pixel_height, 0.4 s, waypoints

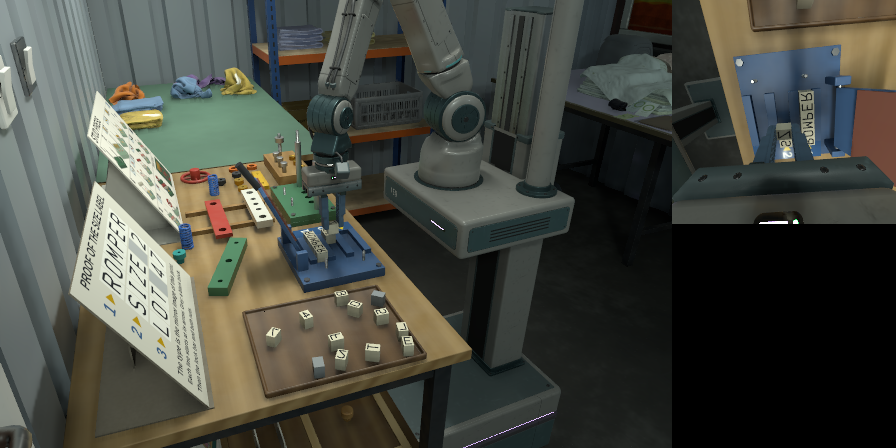R -14 487 959, 1 100 -1, -94 0 -33, 21. Base. Camera 569, -1 46 89, 100 1 0

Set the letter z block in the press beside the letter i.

R332229061500498500479
